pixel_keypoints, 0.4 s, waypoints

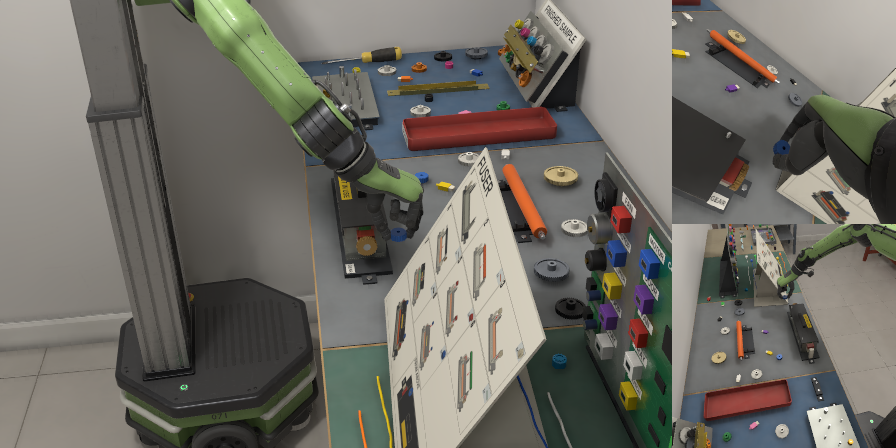R 97 12 1375, 6 85 52, 100 -9 2, 9, tips 15 30 124, 15 65 125, 7 44 63, -10 43 55. Base. Camera 843, -6 -84 -53

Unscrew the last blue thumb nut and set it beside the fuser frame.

R560447516555545517567542516t501512497i502486496m500500500r500500500 B501500500
